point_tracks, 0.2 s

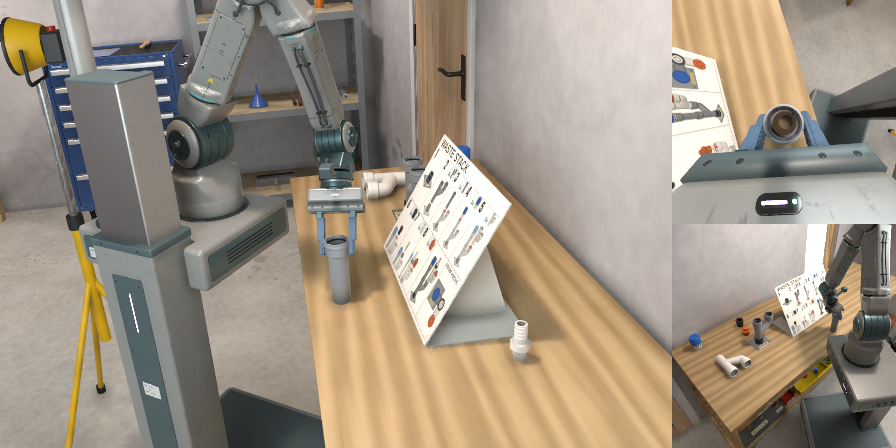R 2 50 1299, 1 100 -8, -99 2 12, 48. Camera 693, -7 -91 -41
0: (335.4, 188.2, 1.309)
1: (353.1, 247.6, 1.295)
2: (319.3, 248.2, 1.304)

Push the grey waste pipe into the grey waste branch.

0: (334.7, 177.7, 1.302)
1: (350.3, 237.2, 1.289)
2: (321.3, 237.9, 1.296)
